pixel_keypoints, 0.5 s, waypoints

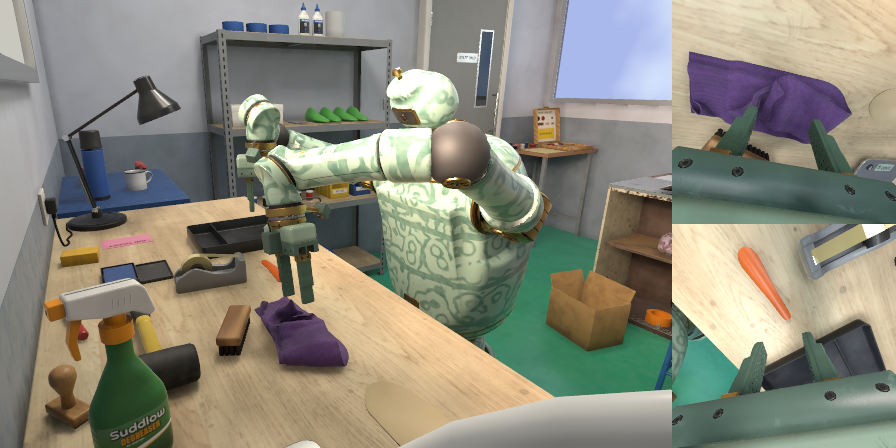R -172 -43 1047, 0 95 30, -98 5 -17, 44. L -67 119 766, 12 99 11, 53 3 -85, 62. Base. Camera 1319, 0 -95 -30

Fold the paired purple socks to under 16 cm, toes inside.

R425396499441471500414472499 L477511339487635395462595394 B500500500
